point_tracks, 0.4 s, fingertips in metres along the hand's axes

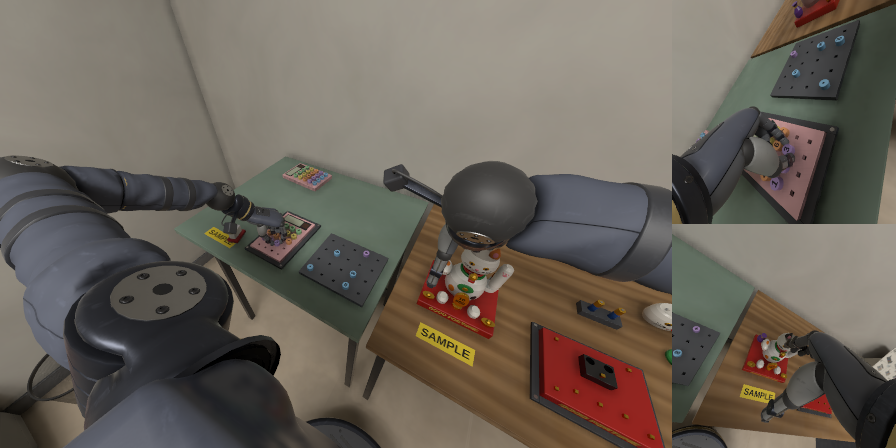R 195 61 416, 0 72 69, 67 -51 53, 96, tips 15 -12 123, 21 106 124, 4 106 125, -13 107 122, -28 104 102. L -188 55 759, 3 71 70, -96 22 -19, 5, tips 15 -33 124, 16 -60 125, 7 -45 63, -10 -43 56, -22 -42 51. Base. Camera 602, 0 -72 -69
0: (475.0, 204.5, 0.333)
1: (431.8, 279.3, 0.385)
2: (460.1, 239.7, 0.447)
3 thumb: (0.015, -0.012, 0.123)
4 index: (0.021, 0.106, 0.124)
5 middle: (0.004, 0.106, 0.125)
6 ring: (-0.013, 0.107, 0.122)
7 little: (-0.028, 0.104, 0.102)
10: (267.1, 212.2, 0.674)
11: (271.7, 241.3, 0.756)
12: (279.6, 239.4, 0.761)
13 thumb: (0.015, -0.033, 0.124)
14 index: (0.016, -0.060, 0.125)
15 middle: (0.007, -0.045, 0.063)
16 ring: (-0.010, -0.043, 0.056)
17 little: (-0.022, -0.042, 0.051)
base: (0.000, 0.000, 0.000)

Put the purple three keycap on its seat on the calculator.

0: (475.2, 204.5, 0.332)
1: (431.9, 279.3, 0.384)
2: (460.3, 239.7, 0.446)
10: (267.2, 212.8, 0.676)
11: (271.2, 241.8, 0.758)
12: (280.3, 239.7, 0.763)
13 thumb: (0.015, -0.031, 0.124)
14 index: (0.015, -0.064, 0.125)
16 ring: (-0.010, -0.042, 0.056)
17 little: (-0.021, -0.042, 0.051)
